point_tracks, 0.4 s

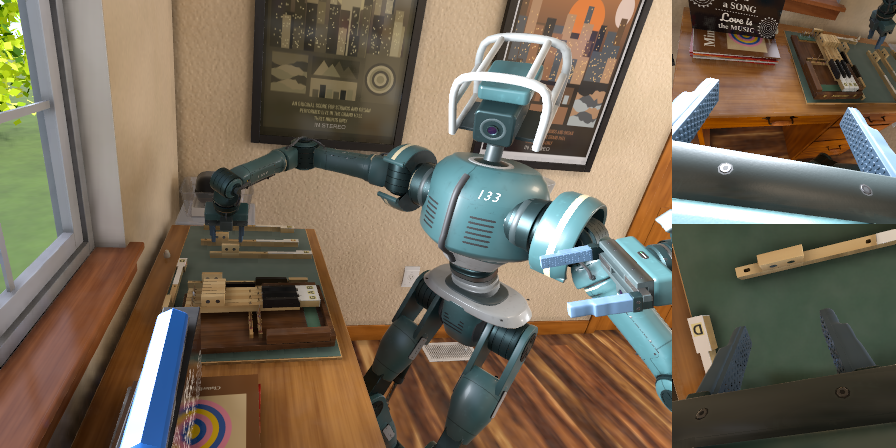R -310 38 1149, -18 67 72, 97 2 22, 63. L 337 88 600, -94 22 25, 13 -46 88, 110. Base. Camera 631, 11 -92 -39
0: (225.7, 206.8, 1.063)
1: (211.2, 235.9, 1.140)
2: (241.2, 236.4, 1.158)
10: (653.0, 266.4, 0.570)
11: (546.5, 258.7, 0.658)
12: (578.7, 310.1, 0.543)
base: (0.000, 0.000, 0.000)

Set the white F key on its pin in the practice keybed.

0: (228.5, 206.3, 1.133)
1: (214.8, 233.6, 1.211)
2: (243.1, 234.1, 1.229)
10: (653.0, 266.2, 0.570)
11: (546.5, 258.6, 0.657)
12: (578.7, 310.0, 0.543)
